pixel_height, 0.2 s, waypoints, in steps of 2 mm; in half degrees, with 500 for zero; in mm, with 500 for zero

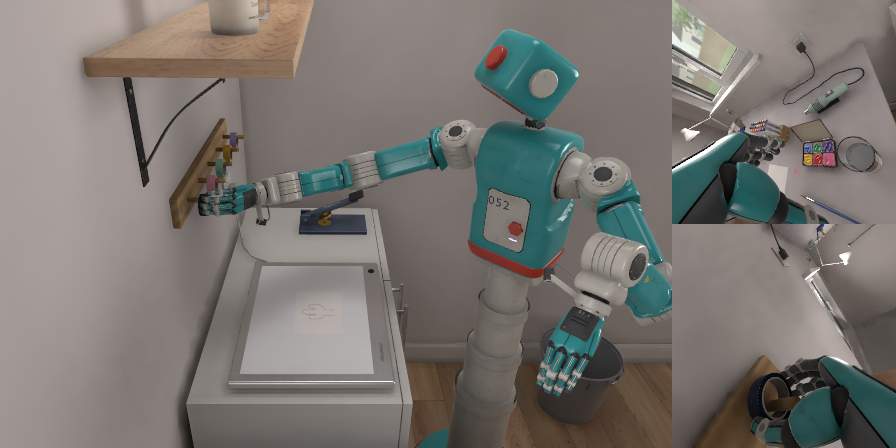R -237 435 866, -100 0 -2, 2 -13 -99, 37, tips 10 8 82, 14 55 82, 2 55 83, -8 50 80, -18 51 72. L 299 492 503, 0 100 0, 70 0 72, 63, tips 10 8 81, 14 -69 82, 3 -70 83, -8 -70 80, -19 -69 68. Camera 1545, 1 48 88, 100 -1 0

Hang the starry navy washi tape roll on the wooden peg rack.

R207204555500500500499t501499500i500501500m500501500r500501500l500501500 L555368526500500500500
